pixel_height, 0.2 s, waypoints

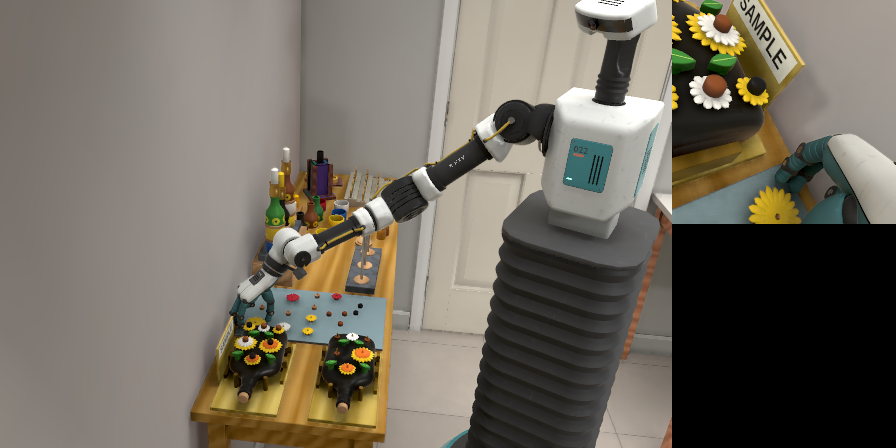R -176 961 1348, 0 100 0, -87 -1 -49, 57, tips 15 11 124, 24 83 126, 6 83 125, -10 40 66, -22 39 60. Base. Camera 977, 2 45 89, 100 -4 0

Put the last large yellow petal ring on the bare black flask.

R254320017500500500493t500504500i500496500m500495500r500500499l500500500 B500500500
